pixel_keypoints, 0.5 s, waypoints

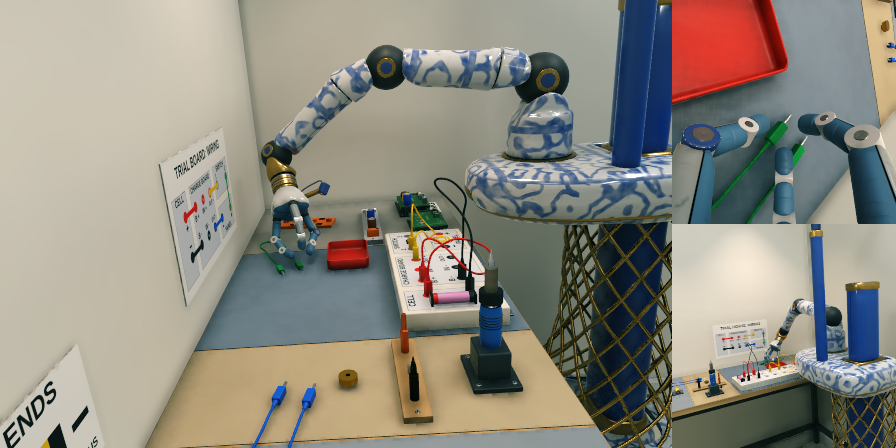R -78 53 1128, 26 86 -43, -76 -10 -65, 31, tips 0 -24 146, 20 12 146, -20 12 146. Base. Camera 1234, -8 -95 -31

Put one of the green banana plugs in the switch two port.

R451469497469540493455537501t500503500i498499500m502499500 B500500500
